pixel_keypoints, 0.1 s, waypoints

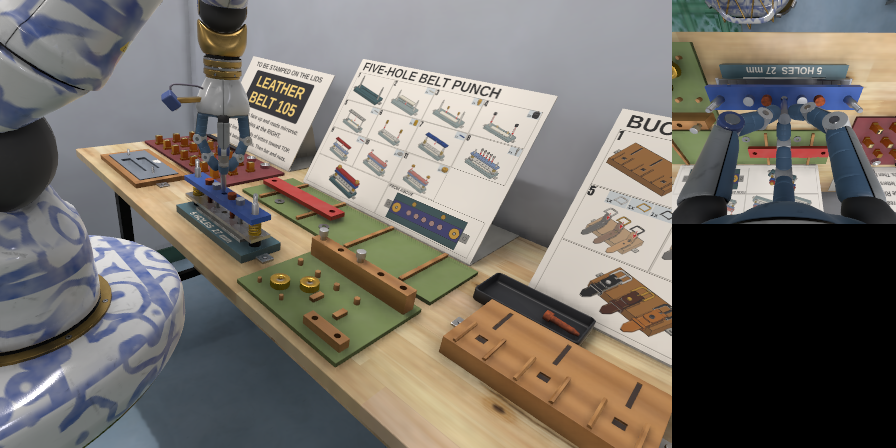R -200 -106 745, -11 89 44, -24 -45 86, 10, tips 0 -13 146, 12 7 146, -11 6 146. Base. Camera 386, 10 -89 -44

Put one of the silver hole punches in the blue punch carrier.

R387330516389433522389428510t500510495i487493492m514493492 B500500500
